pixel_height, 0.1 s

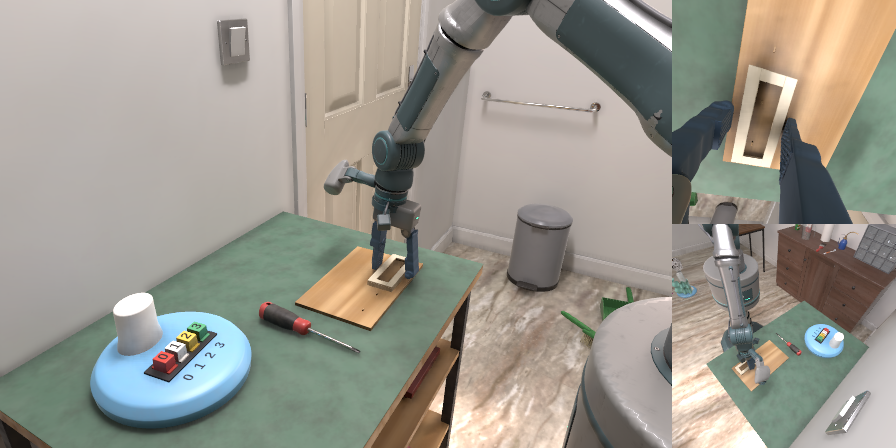R 95 522 908, -9 100 5, -86 -10 50, 61. Base. Camera 551, 0 43 90, 100 -1 0

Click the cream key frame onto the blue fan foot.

R379263025500500500500 B500500500
